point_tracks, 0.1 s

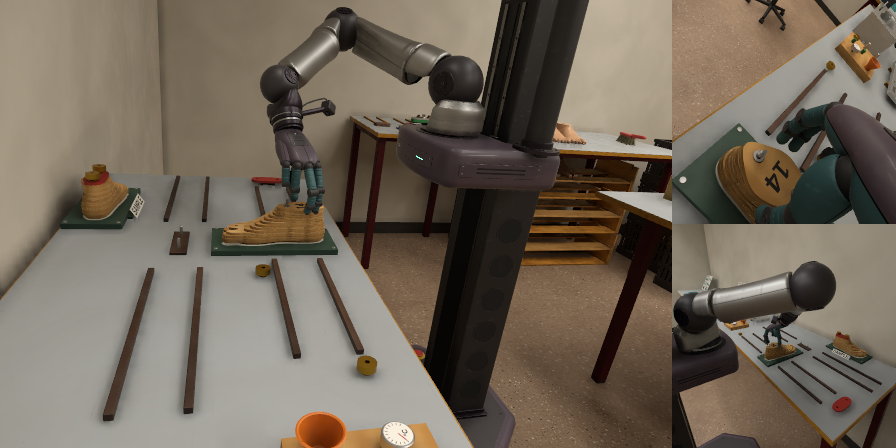R -65 -46 908, -9 93 35, 48 35 -81, 63, tips 15 8 124, 24 86 125, 7 86 125, -10 40 66, -21 39 59. Base. Camera 378, 10 -93 -35
0: (306.2, 138.9, 0.866)
1: (293.3, 193.4, 0.941)
2: (310.9, 206.5, 0.874)
3: (0.015, 0.008, 0.124)
4: (0.024, 0.086, 0.125)
5: (0.007, 0.086, 0.125)
6: (-0.010, 0.040, 0.066)
7: (-0.021, 0.039, 0.059)
base: (0.000, 0.000, 0.000)

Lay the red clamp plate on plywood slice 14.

0: (307.9, 117.8, 0.853)
1: (294.6, 174.9, 0.928)
2: (312.6, 186.7, 0.861)
5: (0.006, 0.087, 0.125)
6: (-0.010, 0.041, 0.066)
